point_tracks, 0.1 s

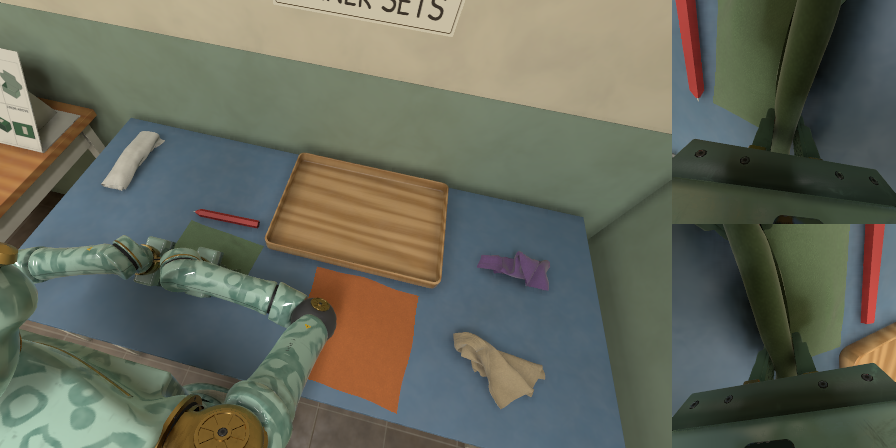R -307 132 894, 4 18 98, 24 -96 16, 24. L -431 108 907, 4 19 98, -23 96 -17, 24. Base. Camera 874, 5 -53 -85
0: (199.3, 270.9, 0.776)
1: (216.7, 280.8, 0.890)
2: (221.5, 264.6, 0.897)
10: (148.5, 259.7, 0.789)
11: (172.1, 271.3, 0.903)
12: (177.2, 255.3, 0.911)
base: (0.000, 0.000, 0.000)

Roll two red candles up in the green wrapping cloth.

0: (201.7, 264.5, 0.782)
1: (216.5, 280.1, 0.890)
2: (221.6, 265.9, 0.902)
10: (151.7, 254.3, 0.794)
11: (172.4, 270.9, 0.903)
12: (177.9, 257.0, 0.914)
